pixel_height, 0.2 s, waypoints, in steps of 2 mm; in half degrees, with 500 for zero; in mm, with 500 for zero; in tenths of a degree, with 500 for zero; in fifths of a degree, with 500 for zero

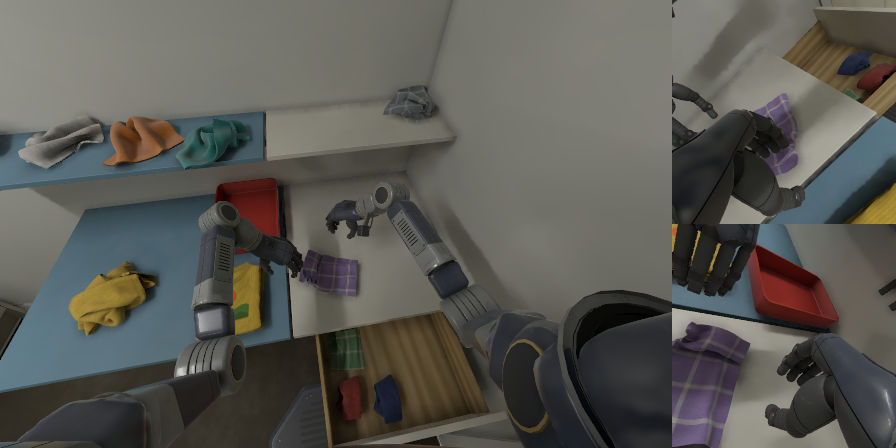R 16 646 467, -3 100 1, -90 -4 42, 38, tips 15 20 124, 21 73 125, 4 73 125, -13 74 121, -27 76 109. L -156 661 336, 0 100 -4, -100 0 6, 51, tips 15 -14 124, 21 -79 125, 4 -80 125, -13 -81 122, -27 -83 110. Base. Head -10 52. Camera 1519, 0 79 61, 100 0 0

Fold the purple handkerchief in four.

R341231436500500500499t500500500i500500500m500500500r500500500l500500500 L290270425501506499501t500500500i500500500m500500500r500500500l500500500 B500500500
